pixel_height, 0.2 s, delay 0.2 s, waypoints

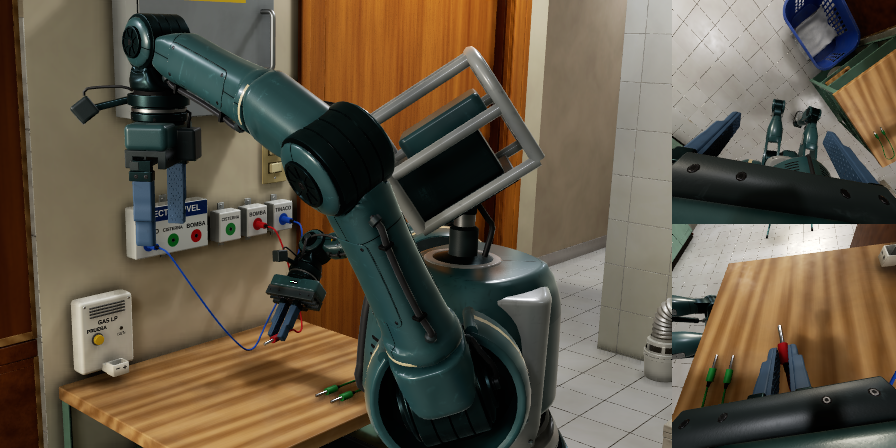R -106 594 1668, -35 70 -62, -87 1 50, 13. L -200 222 997, 0 100 0, 10 0 99, 110. Base. Camera 690, 0 21 98, 100 -2 0

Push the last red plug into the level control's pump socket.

R273322117500519500487 L161223468 B500500500
